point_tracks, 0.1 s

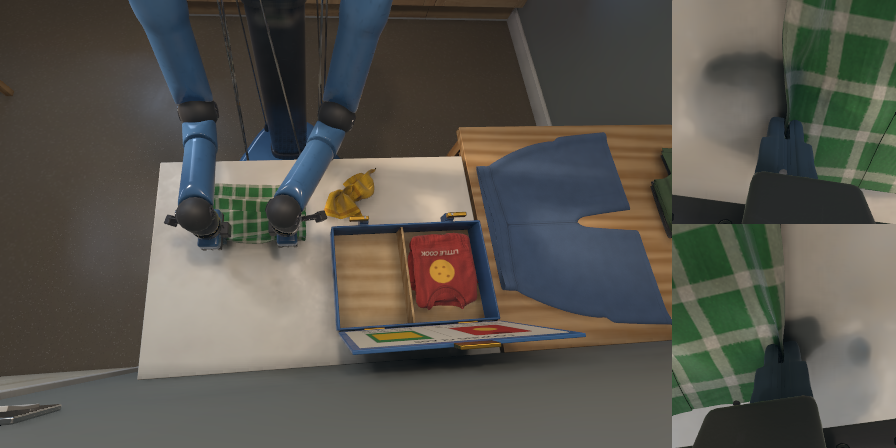R -320 43 947, -8 28 96, 4 96 -28, 2. L -132 37 963, -7 29 95, -6 -96 28, 2. Base. Camera 947, 7 -31 -95
0: (207.7, 226.6, 0.832)
1: (220.0, 234.5, 0.950)
2: (219.6, 242.3, 0.943)
10: (285.7, 224.1, 0.848)
11: (288.3, 232.4, 0.966)
12: (288.5, 240.0, 0.960)
base: (0.000, 0.000, 0.000)

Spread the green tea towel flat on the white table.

0: (206.5, 225.5, 0.822)
1: (219.1, 233.9, 0.940)
2: (218.7, 241.0, 0.934)
10: (285.5, 222.9, 0.840)
11: (288.3, 231.6, 0.957)
12: (288.4, 238.5, 0.952)
